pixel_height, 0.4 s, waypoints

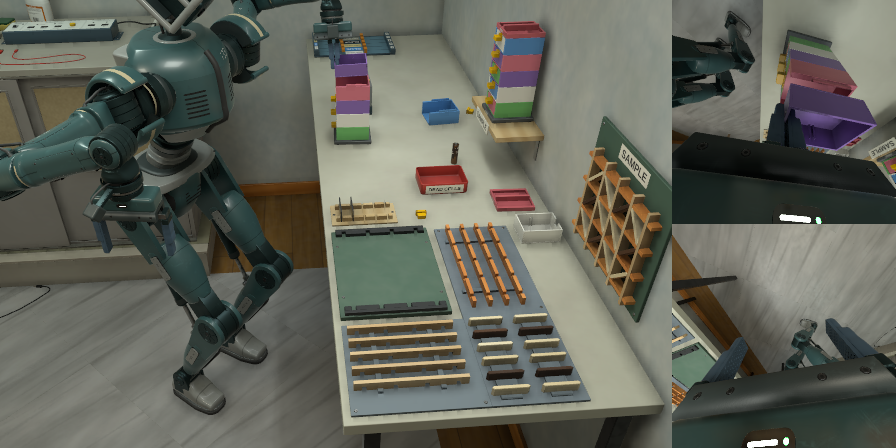R -370 714 918, 1 100 0, -100 1 9, 110. L -11 723 1803, 5 95 -30, 100 -5 2, 2. Base. Camera 960, -1 59 81, 100 1 0

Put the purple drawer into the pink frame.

R138246246 L333065231500500500498 B500500500
